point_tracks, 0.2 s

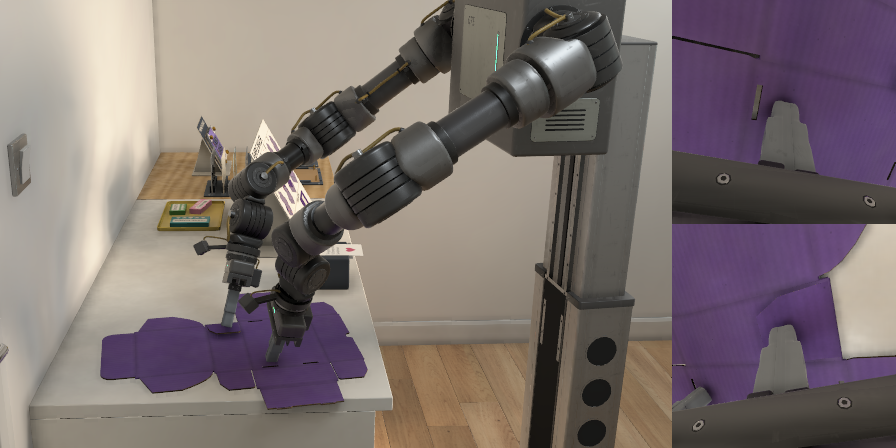R -216 193 1721, -21 97 -11, -21 7 97, 0. L -118 242 1602, -29 81 52, -20 -58 79, 0. Base. Camera 745, 1 -95 -31
0: (239.7, 261.0, 1.735)
1: (226.9, 320.0, 1.712)
2: (226.0, 319.6, 1.731)
10: (288.4, 304.6, 1.540)
11: (270.8, 349.8, 1.610)
12: (272.4, 357.3, 1.594)
base: (0.000, 0.000, 0.000)

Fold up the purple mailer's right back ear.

0: (240.9, 250.1, 1.729)
1: (230.4, 309.7, 1.714)
2: (229.5, 308.8, 1.733)
10: (287.5, 303.9, 1.536)
11: (270.6, 350.0, 1.605)
12: (272.2, 357.6, 1.588)
base: (0.000, 0.000, 0.001)
